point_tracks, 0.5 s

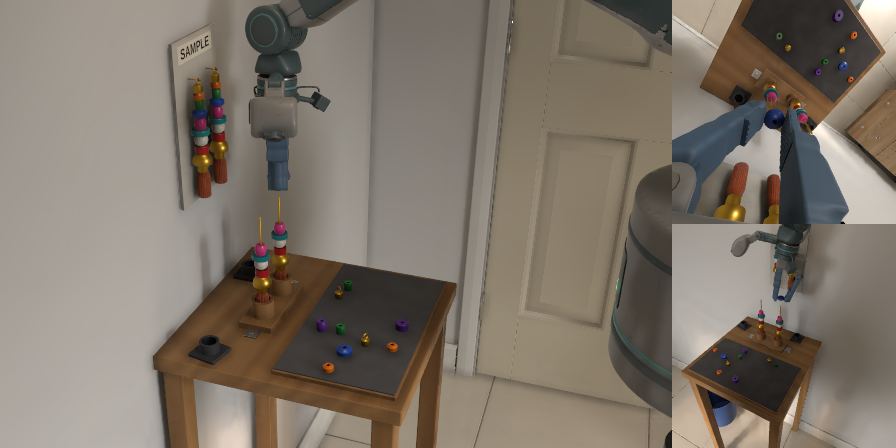R -95 -69 1412, -1 95 32, 2 32 -95, 23. Base. Camera 1609, 1 -89 -45
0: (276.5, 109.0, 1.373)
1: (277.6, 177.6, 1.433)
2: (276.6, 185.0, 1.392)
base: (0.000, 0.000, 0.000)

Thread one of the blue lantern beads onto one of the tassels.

0: (277.0, 125.0, 1.386)
1: (277.9, 192.7, 1.443)
2: (277.0, 199.5, 1.407)
